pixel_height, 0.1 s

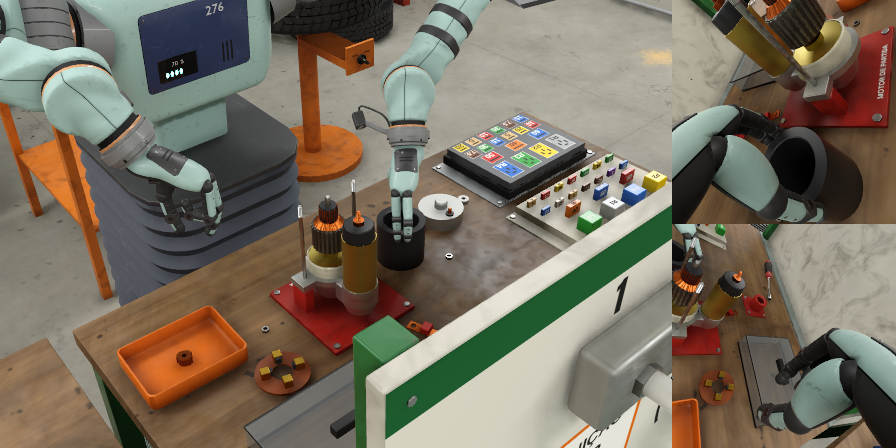R -185 543 728, 0 100 0, 98 0 -20, 14, tips 12 21 105, 13 58 105, 5 37 62. L 76 723 974, 0 100 0, 3 0 100, 69, tips 13 -1 105, 18 -82 105, 3 -83 105. Base. Camera 795, -2 60 80, 100 3 0

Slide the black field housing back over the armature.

R194226252500500500501t500500500i500500500m500500499 L399216075500500500485t502462494i499525500m501513500 B500500500
